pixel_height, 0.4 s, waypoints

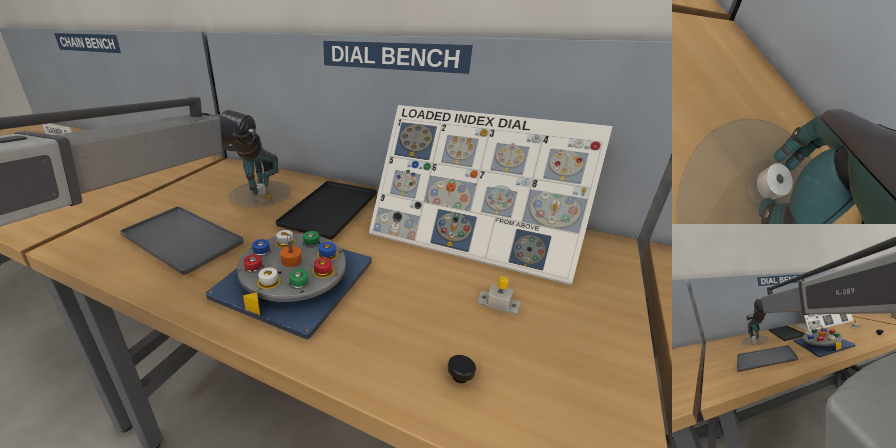R -229 468 1047, 0 100 0, 22 0 97, 41, tips 15 20 122, 24 75 123, 6 75 123, -9 31 78, -18 32 70. Base. Camera 494, -1 50 87, 100 3 0

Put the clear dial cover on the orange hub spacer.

R258186023500500500492t500505500i500495500m500495500r500500500l501499500 B500500500
